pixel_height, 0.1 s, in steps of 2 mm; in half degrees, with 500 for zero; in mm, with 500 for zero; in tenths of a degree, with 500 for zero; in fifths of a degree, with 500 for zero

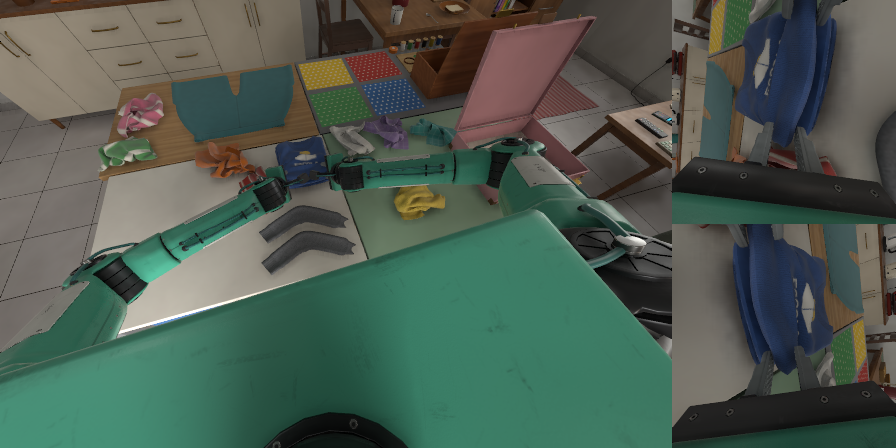R -38 619 548, -40 63 67, -17 -77 62, 28. L -176 618 506, 0 62 78, 17 77 -62, 28. Base. Head -18 62. Camera 1497, 0 88 47, 100 0 0

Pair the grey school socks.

R326170445500500500505 L284180445500500499505 B500500500
